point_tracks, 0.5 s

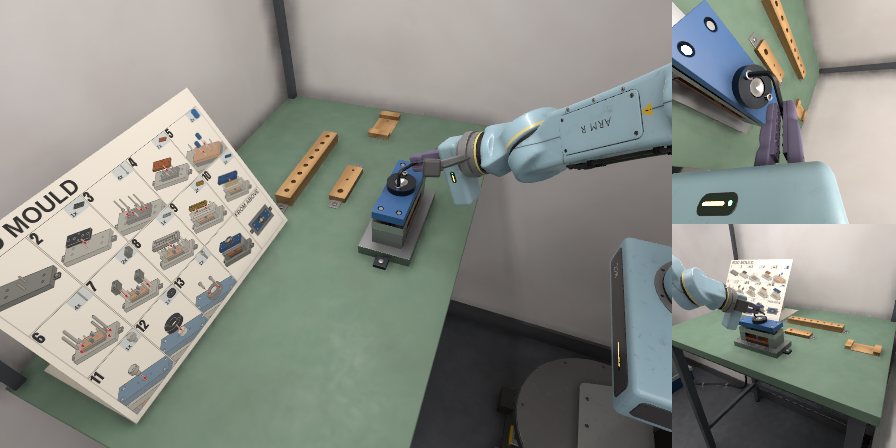R 140 -106 678, -67 -1 74, -36 -87 -34, 4. Camera 570, -6 -70 -71
0: (485.8, 151.9, 0.589)
1: (420.2, 166.8, 0.682)
2: (416.1, 153.5, 0.674)

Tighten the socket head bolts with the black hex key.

0: (485.4, 140.7, 0.590)
1: (417.5, 159.4, 0.678)
2: (413.5, 148.6, 0.670)
